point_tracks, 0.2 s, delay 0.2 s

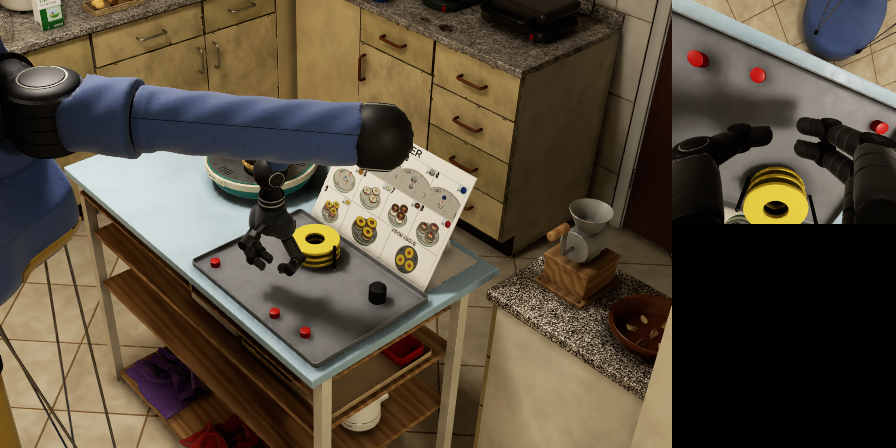R -144 101 2114, -1 81 59, -86 -31 41, 26, tips 0 -25 159, 15 24 160, -15 24 160. Base. Camera 1393, 1 -81 -58
0: (271.3, 224.8, 2.044)
1: (281.0, 270.0, 2.105)
2: (264.5, 263.5, 2.123)
3: (0.000, -0.025, 0.159)
4: (0.015, 0.024, 0.160)
5: (-0.015, 0.024, 0.160)
base: (0.000, 0.000, 0.000)

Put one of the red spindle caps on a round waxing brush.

0: (273.1, 254.9, 2.006)
1: (282.1, 300.7, 2.065)
2: (266.6, 292.4, 2.087)
5: (-0.015, 0.023, 0.161)
